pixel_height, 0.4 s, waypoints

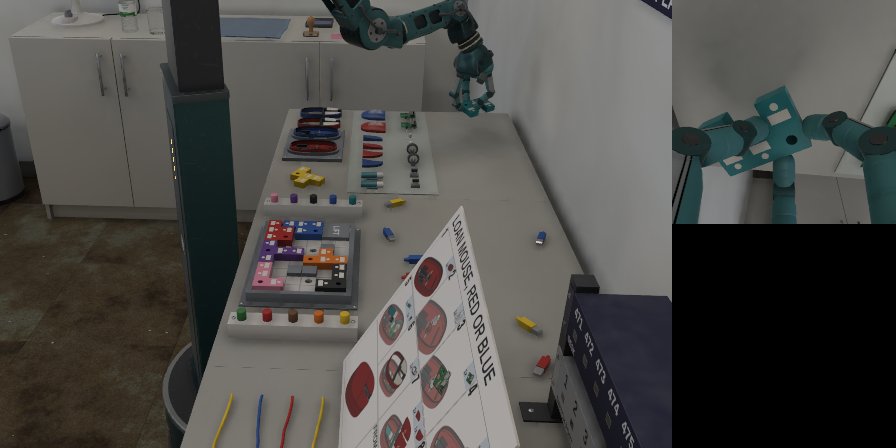R 344 606 1797, 1 98 21, -90 -8 43, 29, tips 0 -22 153, 22 12 152, -18 11 152. Base. Camera 687, 0 47 88, 100 0 0

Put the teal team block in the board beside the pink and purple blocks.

R459092090553569514485t500508497i493494497m505496498 B500500500
